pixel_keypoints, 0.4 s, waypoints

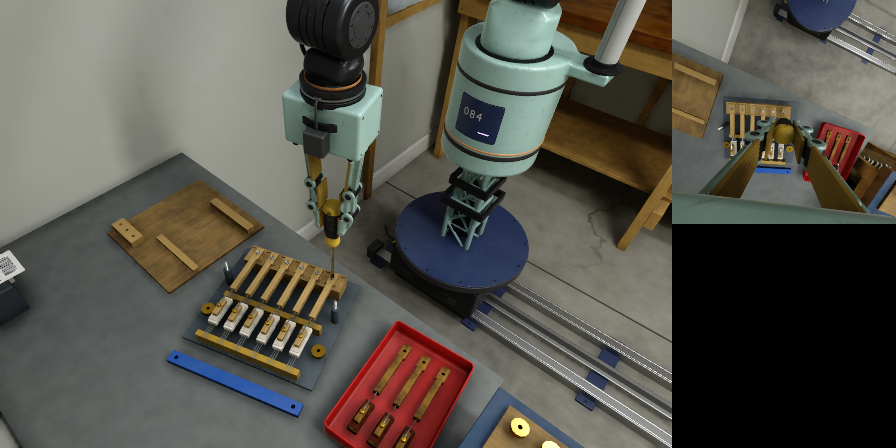R -5 -14 797, 0 70 72, 90 32 -31, 31. Base. Camera 785, 1 -70 -72

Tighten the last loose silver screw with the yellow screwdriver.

R496400495485478494507490497 B500500500
